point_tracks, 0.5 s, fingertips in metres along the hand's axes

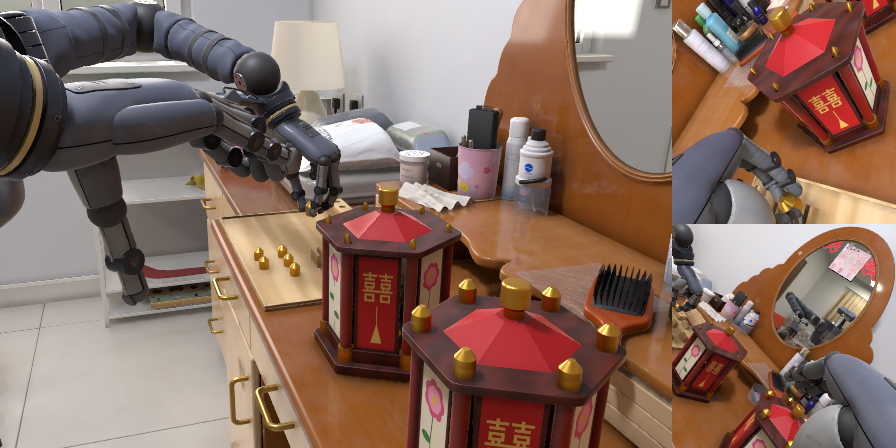R -95 -2 436, 30 69 66, 53 -69 49, 96, tips 15 -12 123, 21 106 124, 4 106 125, -13 107 122, -28 104 102. L -40 -29 1034, -1 95 32, -89 -16 42, 9, tips 14 -33 124, 24 -55 126, 6 -58 125, -10 -41 58, -21 -40 53. Base. Camera 462, 1 -95 -32
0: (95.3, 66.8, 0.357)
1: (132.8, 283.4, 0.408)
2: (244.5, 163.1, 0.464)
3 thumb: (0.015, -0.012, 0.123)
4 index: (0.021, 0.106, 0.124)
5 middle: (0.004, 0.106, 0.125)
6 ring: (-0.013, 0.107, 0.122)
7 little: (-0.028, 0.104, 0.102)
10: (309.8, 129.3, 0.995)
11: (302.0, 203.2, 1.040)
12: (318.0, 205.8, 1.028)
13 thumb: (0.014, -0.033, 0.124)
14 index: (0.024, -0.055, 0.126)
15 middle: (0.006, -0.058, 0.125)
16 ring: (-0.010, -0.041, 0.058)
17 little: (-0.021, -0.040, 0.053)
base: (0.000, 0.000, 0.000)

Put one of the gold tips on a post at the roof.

0: (95.6, 67.2, 0.357)
1: (133.1, 283.8, 0.408)
2: (244.9, 163.4, 0.464)
10: (370.2, 96.3, 0.918)
11: (361.6, 178.1, 0.961)
12: (374.1, 179.8, 0.953)
13 thumb: (0.016, -0.046, 0.120)
14 index: (0.022, -0.048, 0.123)
15 middle: (0.006, -0.053, 0.123)
16 ring: (-0.011, -0.043, 0.056)
17 little: (-0.021, -0.042, 0.051)
